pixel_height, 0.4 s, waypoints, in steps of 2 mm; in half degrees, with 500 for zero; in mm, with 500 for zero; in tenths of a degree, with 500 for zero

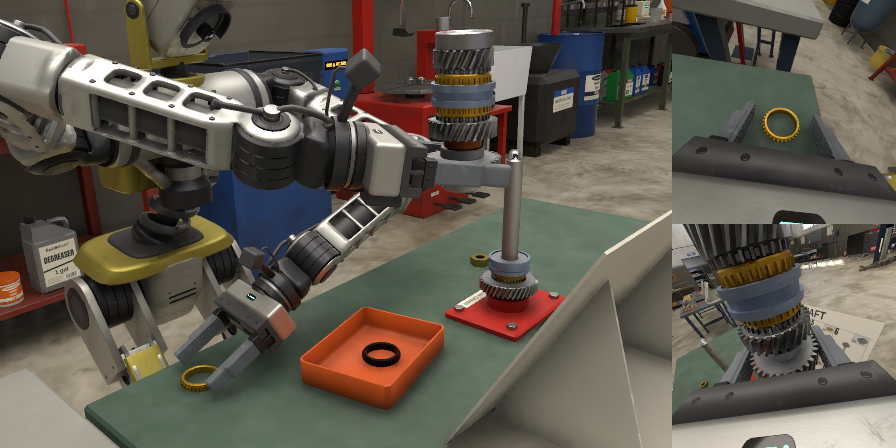R 135 156 613, 98 15 16, 16 0 -99, 73. L -191 435 717, -69 47 -54, -62 0 79, 77. Base. Camera 1217, -1 33 94, 100 4 0

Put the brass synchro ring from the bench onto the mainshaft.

R477159533500500500490 L199365391500500500433 B500500500
